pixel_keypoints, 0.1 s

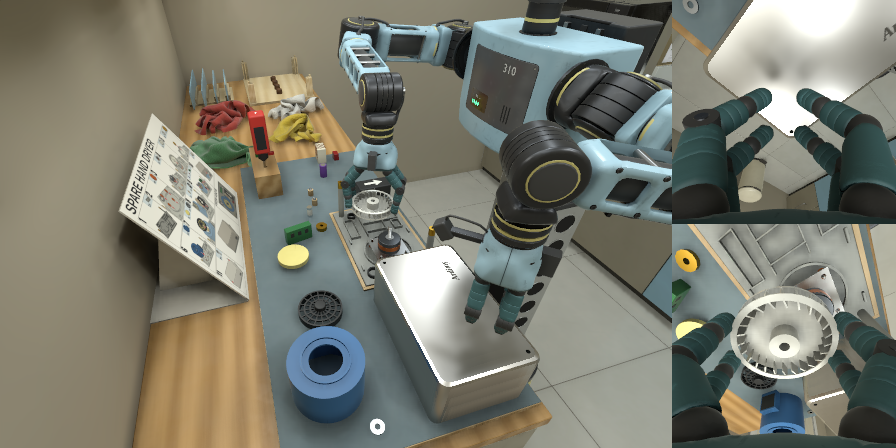R 78 -49 762, 0 84 54, 97 14 -21, 78, tips 19 -46 131, 19 48 131, -19 48 131, -19 -47 131. L 206 116 486, 3 79 61, 49 -55 67, 19, tips 19 18 131, 19 -18 131, -19 -17 131, -19 17 131. Base. Camera 1440, -3 -79 -62

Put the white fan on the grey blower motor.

R558405495534481493573488497t500503500i500496500m500496500r500503500 L675526500654614497648640503t500500500i500500500m500500500r500500500 B500500500
